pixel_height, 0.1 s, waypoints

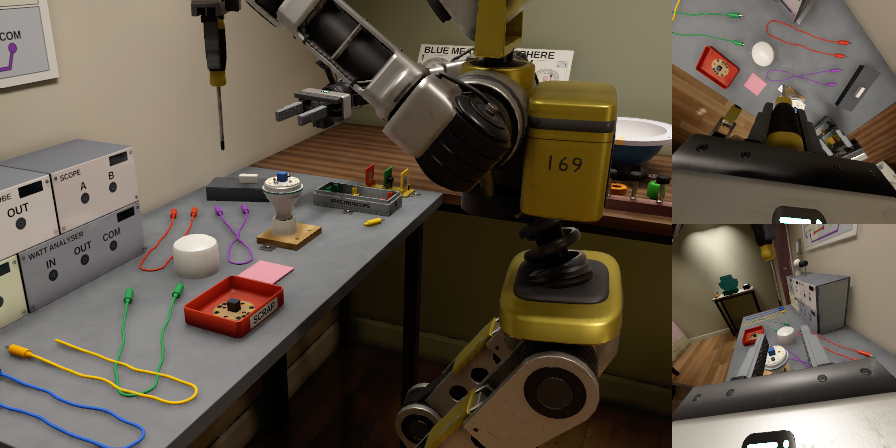R -89 285 1309, -60 9 -79, -80 -2 60, 46. L -200 152 1146, -1 100 1, 0 -1 100, 31. Base. Camera 496, 0 36 93, 100 1 0

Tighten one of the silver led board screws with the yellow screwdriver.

R291116211 L215058344500500500469 B500500499
